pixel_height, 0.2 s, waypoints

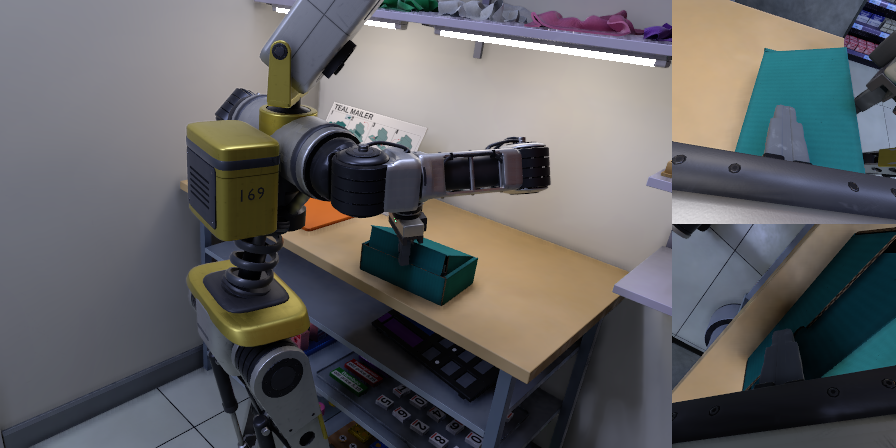R 201 576 1141, 9 99 10, -21 -8 97, 0. L 221 523 1278, 65 53 -54, -64 0 -77, 0. Base. Camera 660, 3 40 92, 100 -8 0

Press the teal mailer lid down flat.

R403258085 L400217145499500500500
